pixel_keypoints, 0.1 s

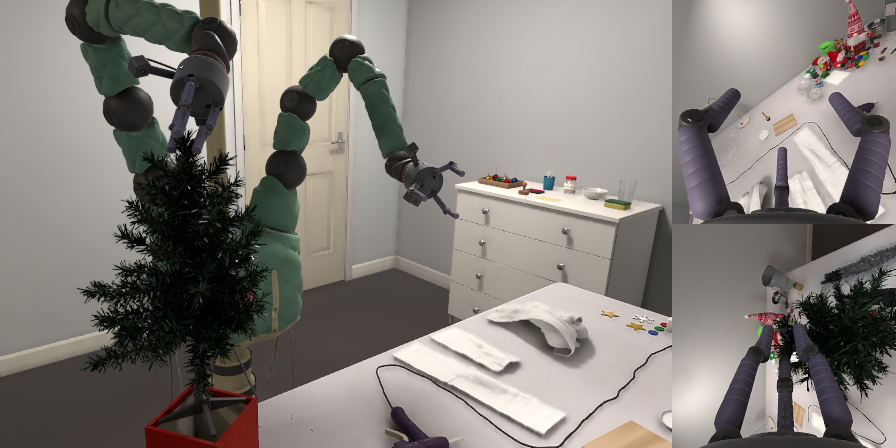R -216 -120 733, -4 78 -62, -86 29 42, 28. L 249 -60 1144, 33 39 -86, -94 10 -32, 102. Camera 1413, 2 -96 -27

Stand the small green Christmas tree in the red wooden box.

R366326511354403520345410504 L585433500586462500634455500
